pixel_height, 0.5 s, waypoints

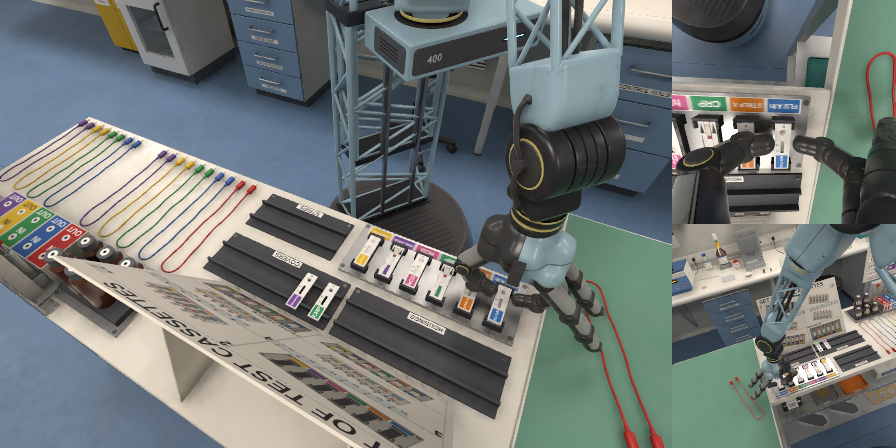R 236 540 304, 5 100 -3, 87 -6 -49, 21, tips 0 -23 158, 30 121 161, 0 21 161, -30 123 158. Camera 565, -4 75 66, 100 5 0

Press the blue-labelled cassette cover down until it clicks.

R504295029500500500501t500500500i500505496m500500500r500501499
